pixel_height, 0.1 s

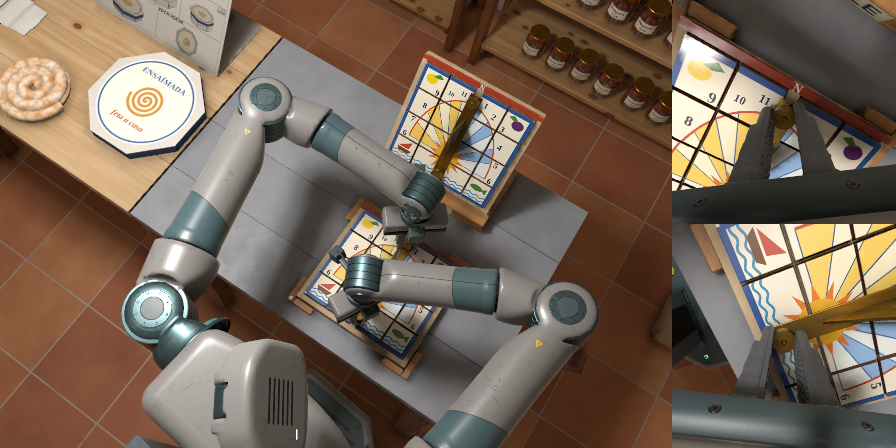R 58 1357 344, 0 100 0, 89 0 46, 23. L 169 1357 507, 0 100 0, 100 0 7, 23. Base. Camera 1407, 1 93 38, 100 -1 0

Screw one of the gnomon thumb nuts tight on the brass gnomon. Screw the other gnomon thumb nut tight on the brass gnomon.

R358313049500576500491 L406243049500577500491 B500500500
